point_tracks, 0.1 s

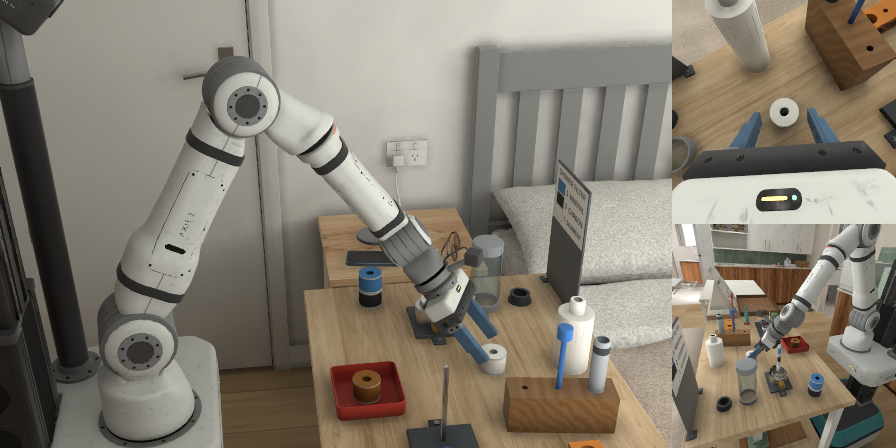R 250 200 1336, 62 77 14, -36 43 -83, 66. Camera 1612, -3 -89 -45
0: (441.2, 287.5, 1.319)
1: (488.9, 328.0, 1.372)
2: (478.6, 356.7, 1.301)

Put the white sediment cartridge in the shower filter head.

0: (448.8, 298.8, 1.322)
1: (495.5, 340.9, 1.369)
2: (487.1, 365.6, 1.308)
